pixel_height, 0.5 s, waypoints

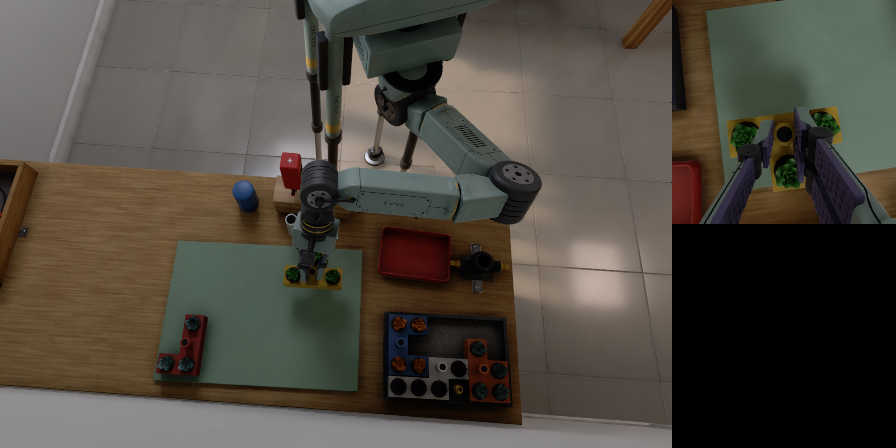R -45 951 240, -8 92 -39, -98 0 20, 18. Base. Camera 1085, 1 94 34, 100 -1 0

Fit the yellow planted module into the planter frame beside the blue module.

R346281196500500500482 B500500500
